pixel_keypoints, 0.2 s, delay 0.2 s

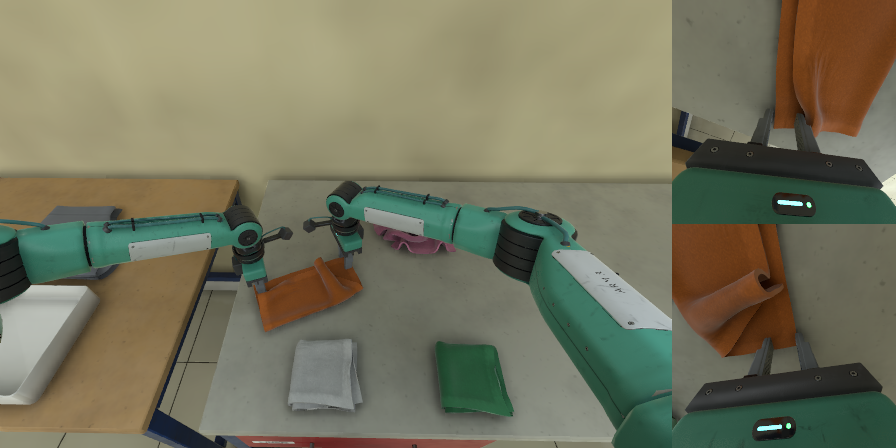R 26 97 833, 1 73 68, -34 -64 69, 33. L -193 157 770, 2 73 68, 32 64 -70, 33. Base. Head 0 46. Camera 1483, 0 -69 -72

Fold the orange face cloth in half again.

R508505503 L416547508 B500500500
